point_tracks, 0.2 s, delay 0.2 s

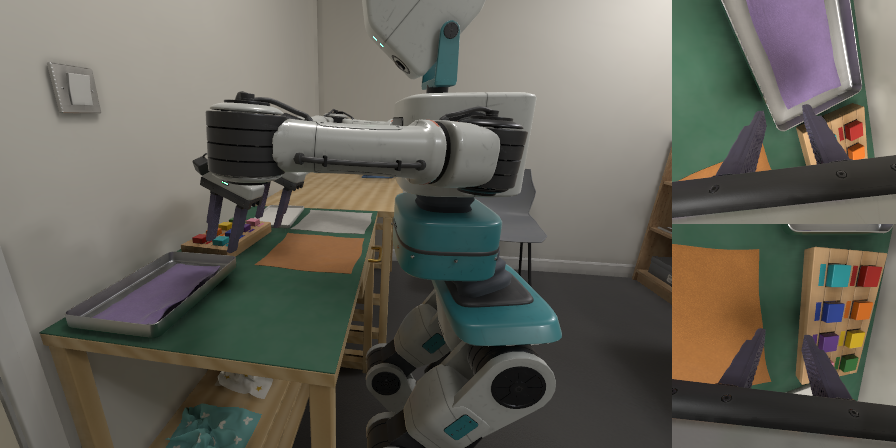R -189 -16 920, -30 86 42, -87 -43 25, 51. L -263 39 755, -30 86 42, -87 -43 25, 51. Base. Camera 357, -1 -95 -31
0: (277.2, 178.3, 0.869)
1: (278.1, 222.6, 0.911)
2: (257.4, 212.0, 0.929)
10: (229.7, 193.3, 0.704)
11: (209.3, 233.1, 0.764)
12: (233.3, 246.6, 0.746)
base: (0.000, 0.000, 0.000)

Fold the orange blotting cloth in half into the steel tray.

0: (295.6, 175.4, 0.901)
1: (300.1, 218.8, 0.939)
2: (278.2, 211.4, 0.955)
10: (260.2, 189.4, 0.734)
11: (241.1, 232.1, 0.787)
12: (267.1, 241.5, 0.771)
